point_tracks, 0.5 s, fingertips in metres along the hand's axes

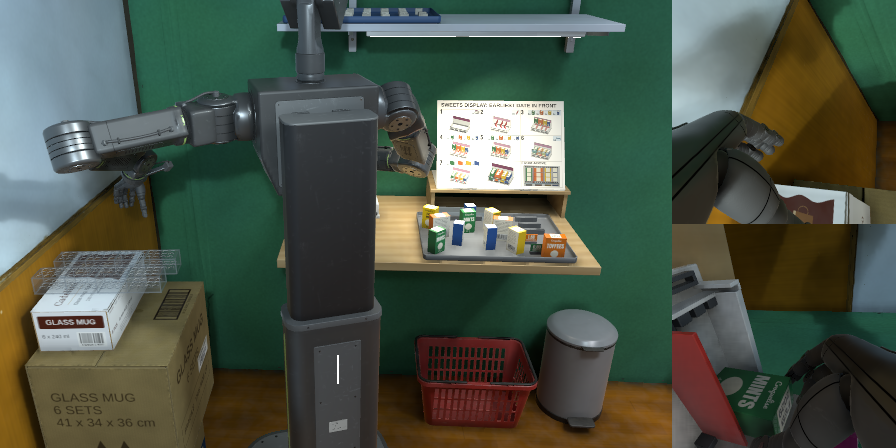R -59 -129 2104, -2 41 91, -100 2 -3, 33, tips 13 8 105, 12 71 105, 5 36 61, -8 34 52, -18 33 47. L -545 -42 1657, 1 92 40, 65 30 -70, 81, tips 13 10 103, 18 -89 104, 3 -90 105, -11 -90 102, -24 -88 86. Base. Camera 802, 0 -92 -40
0: (317.7, 168.9, 1.995)
1: (325.6, 185.9, 2.105)
2: (310.3, 186.2, 2.103)
3 thumb: (0.013, 0.008, 0.105)
4 index: (0.012, 0.071, 0.105)
5 middle: (0.005, 0.036, 0.061)
6 ring: (-0.008, 0.034, 0.052)
7 little: (-0.018, 0.033, 0.047)
10: (129.7, 165.8, 1.609)
11: (143.8, 212.9, 1.622)
12: (128.4, 202.6, 1.692)
13 thumb: (0.013, 0.010, 0.103)
14 index: (0.018, -0.089, 0.104)
15 middle: (0.003, -0.090, 0.105)
16 ring: (-0.011, -0.090, 0.102)
17 little: (-0.024, -0.088, 0.086)
base: (0.000, 0.000, 0.000)

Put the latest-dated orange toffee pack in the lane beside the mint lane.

0: (317.5, 160.3, 1.979)
1: (325.4, 177.8, 2.089)
2: (310.1, 178.1, 2.087)
5 middle: (0.005, 0.037, 0.061)
6 ring: (-0.008, 0.034, 0.055)
7 little: (-0.018, 0.033, 0.049)
